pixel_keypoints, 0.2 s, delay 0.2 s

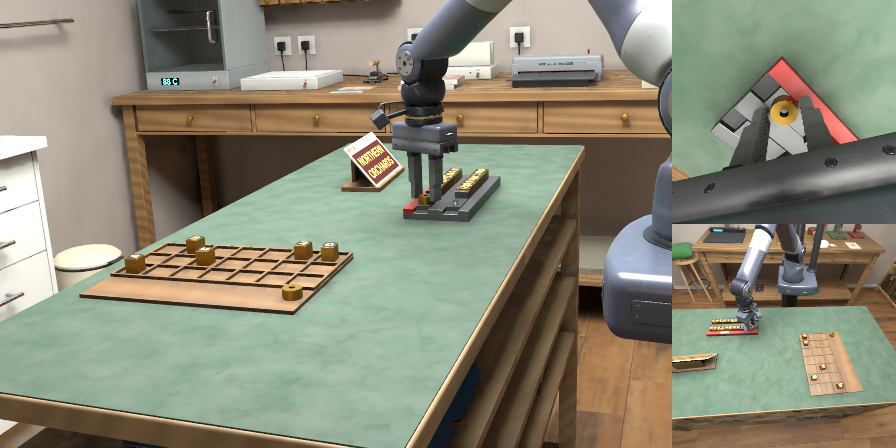R 155 -54 1457, 6 96 26, -66 -16 74, 33. Base. Camera 1243, -6 -96 -26

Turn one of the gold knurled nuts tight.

R586349500604451512573453487 B500500500
